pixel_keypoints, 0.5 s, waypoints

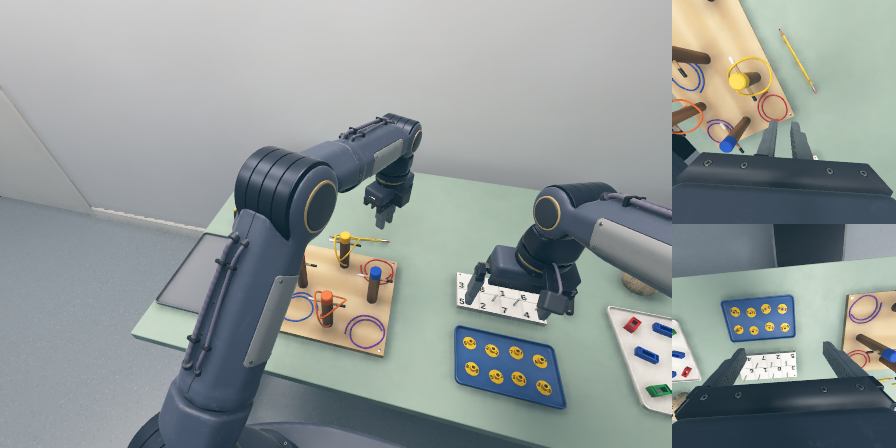R 295 139 554, 0 70 72, -97 -17 17, 110. L 113 -9 750, 0 69 72, 71 -51 49, 19. Base. Head 14 46. Camera 1505, 0 -69 -72

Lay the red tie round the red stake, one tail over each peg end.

R698555501708630501629606501 L562479574561525564551537566 B501500500 E498497
